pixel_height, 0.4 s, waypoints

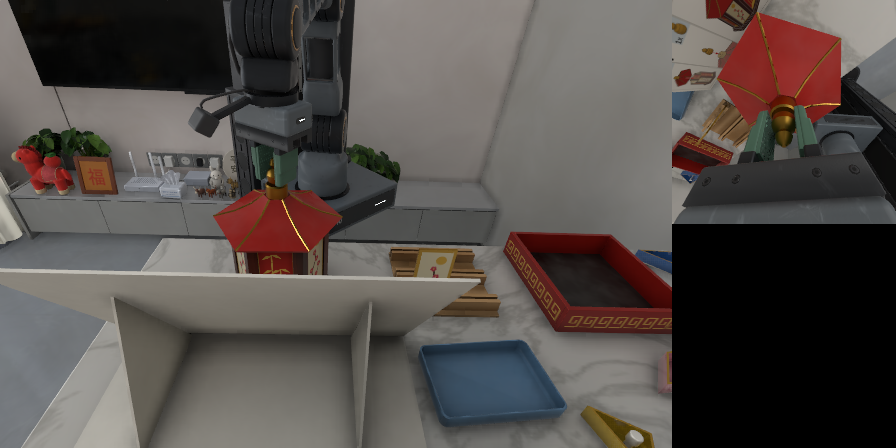R -80 227 474, 0 100 0, -84 0 55, 27. Base. Camera 462, 2 56 83, 100 -4 0

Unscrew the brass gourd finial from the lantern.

R275171235500476500515 B501500500
